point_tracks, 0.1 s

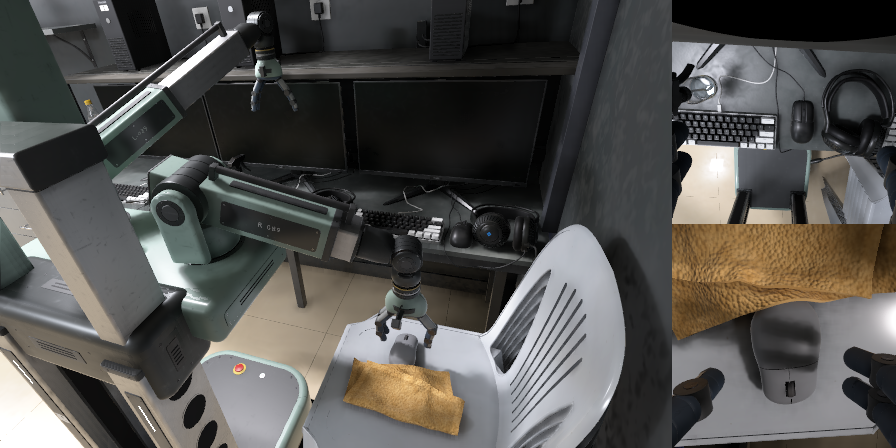R 163 265 879, 9 84 54, -93 -13 36, 84, tips 0 -51 146, 12 49 147, -12 49 147. L -203 -391 1246, 9 84 54, 94 11 -34, 126, tips 0 75 145, 12 -74 147, -12 -74 147. Camera 1433, -9 -84 -54
0: (405.0, 298.7, 0.815)
1: (426.9, 341.5, 0.861)
2: (383.0, 331.0, 0.898)
3: (0.000, -0.051, 0.146)
4: (0.012, 0.049, 0.147)
5: (-0.012, 0.049, 0.147)
10: (267.0, 66.9, 1.182)
11: (293.6, 105.5, 1.222)
12: (254.8, 105.1, 1.271)
13: (0.000, 0.075, 0.145)
14: (0.012, -0.074, 0.147)
15: (-0.012, -0.074, 0.147)

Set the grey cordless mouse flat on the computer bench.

0: (403.4, 308.8, 0.836)
1: (425.0, 349.8, 0.883)
2: (381.8, 339.4, 0.919)
4: (0.012, 0.050, 0.147)
5: (-0.012, 0.050, 0.147)
10: (267.1, 66.9, 1.182)
11: (293.7, 105.5, 1.222)
12: (254.9, 105.2, 1.271)
